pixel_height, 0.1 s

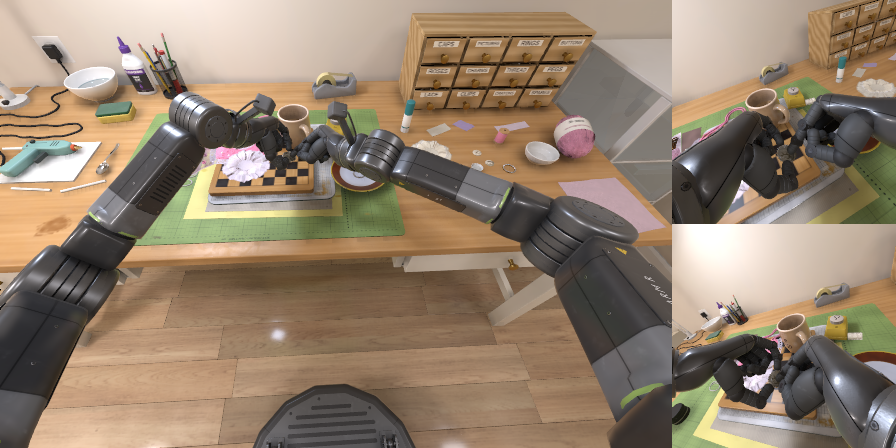R -88 404 492, -85 53 5, 6 0 100, 0, tips 21 44 81, 17 48 125, 6 44 74, -10 40 66, -22 39 59. L -104 417 496, 44 90 2, -7 6 -100, 15, tips 18 -25 107, 17 -66 109, 6 -43 71, -10 -41 62, -21 -39 56. Camera 516, 1 81 59, 100 -1 0

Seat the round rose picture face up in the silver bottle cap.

R294153112501500510500t500500500i499500500m500500500r500500501l500499501 L288157099501500513498t500499499i500503499m500500501r500500500l500500500
